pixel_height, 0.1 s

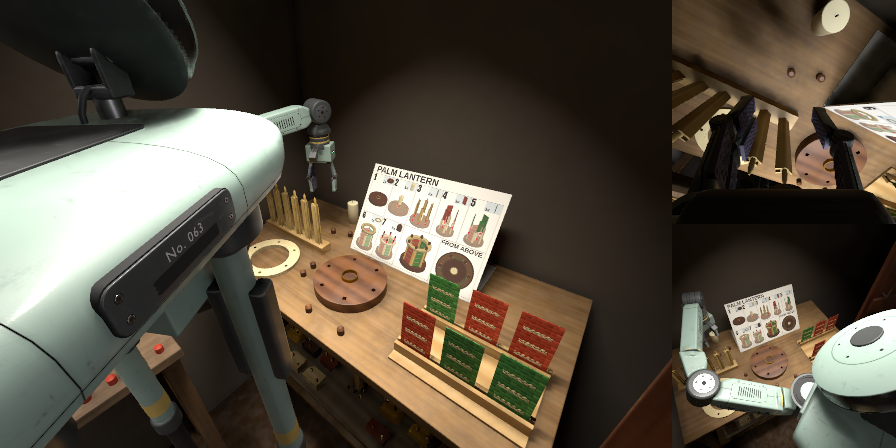R -71 431 964, 0 100 -1, 96 0 -27, 62. Base. Camera 631, -3 52 85, 100 7 0

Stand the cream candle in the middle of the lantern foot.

R334187176502501500500 B500500500
